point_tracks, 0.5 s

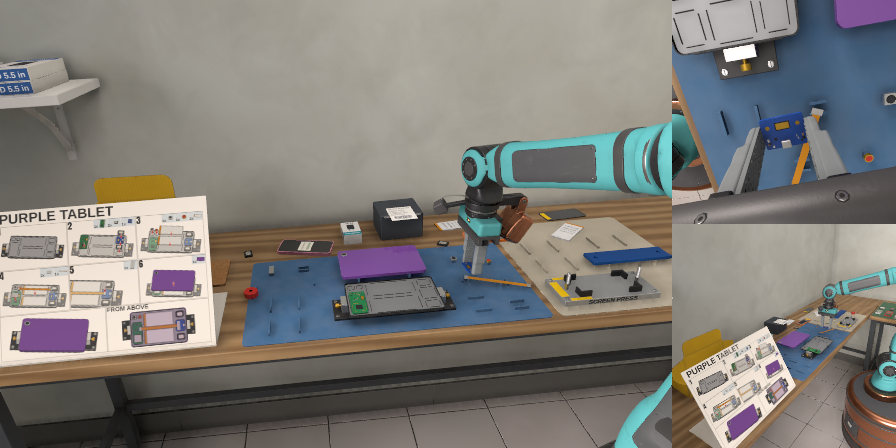R 300 86 1043, -1 90 44, -15 -44 89, 39. Base. Camera 614, -5 -90 -43
0: (479.3, 212.3, 0.990)
1: (477.0, 268.9, 1.016)
2: (466.1, 255.2, 1.069)
base: (0.000, 0.000, 0.000)

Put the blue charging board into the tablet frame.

0: (431.0, 233.3, 0.969)
1: (432.0, 290.2, 0.996)
2: (425.3, 276.4, 1.045)
